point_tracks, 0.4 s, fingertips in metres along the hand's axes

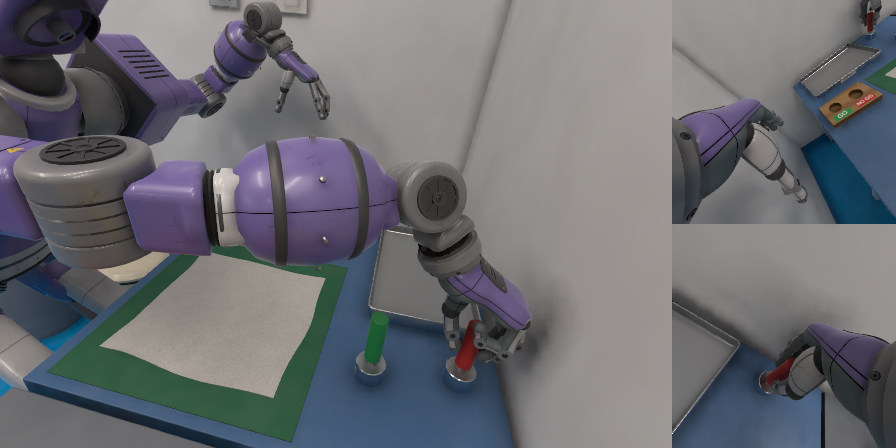R 171 153 429, -9 87 48, 97 19 -17, 18, tips 16 29 124, 24 62 126, 6 61 125, -10 40 66. L -90 -284 858, -9 87 48, -97 -19 17, 96, tips 15 12 123, 21 -106 124, 4 -106 125, -13 -107 122. Base. Camera 397, 9 -87 -48
0: (501.0, 267.6, 0.371)
1: (454.7, 340.6, 0.432)
2: (485.9, 348.1, 0.426)
3 thumb: (0.016, 0.029, 0.124)
4 index: (0.024, 0.062, 0.126)
5 middle: (0.006, 0.061, 0.125)
6 ring: (-0.010, 0.040, 0.066)
10: (301.3, 58.0, 0.800)
11: (277.8, 107.4, 0.867)
12: (321.4, 113.6, 0.848)
13 thumb: (0.015, 0.012, 0.123)
14 index: (0.021, -0.106, 0.124)
15 middle: (0.004, -0.106, 0.125)
16 ring: (-0.013, -0.107, 0.122)
base: (0.000, 0.000, 0.000)

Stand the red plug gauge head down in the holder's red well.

0: (500.8, 267.5, 0.371)
1: (461.8, 342.2, 0.431)
2: (478.4, 346.2, 0.428)
3 thumb: (0.016, 0.039, 0.121)
4 index: (0.023, 0.056, 0.124)
5 middle: (0.006, 0.056, 0.123)
6 ring: (-0.010, 0.040, 0.063)
10: (301.2, 57.9, 0.800)
11: (277.8, 107.4, 0.867)
12: (321.4, 113.6, 0.848)
